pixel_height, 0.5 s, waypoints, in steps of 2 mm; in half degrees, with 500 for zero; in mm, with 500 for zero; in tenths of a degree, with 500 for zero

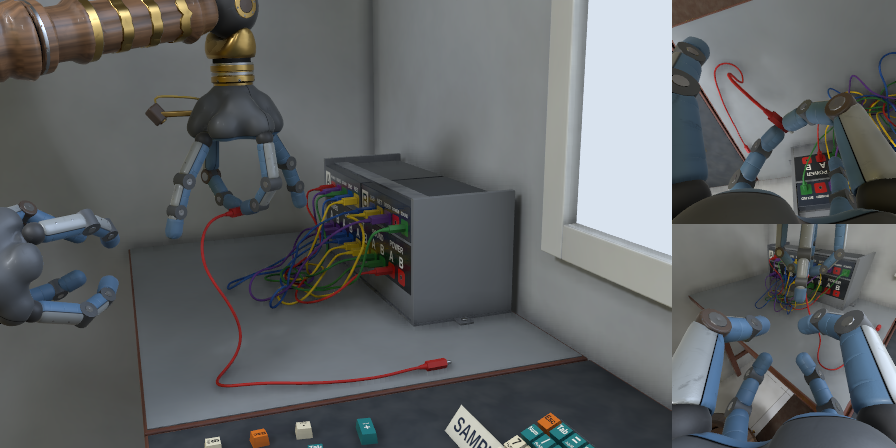R -302 230 813, 48 18 86, 55 70 -46, 55, tips 0 -37 179, 37 0 179, 0 37 179, -37 0 179. L -140 215 988, 1 100 -1, -74 1 67, 5, tips 0 11 162, 116 0 177, 0 -13 162, -116 0 177. Base. Camera 1209, -1 23 97, 100 3 0

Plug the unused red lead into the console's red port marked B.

R129244490501499499499t500500500i500500500m500500500r500500500 L240202495500476501495t500492494i500500500m500512491r500500500 B500500500
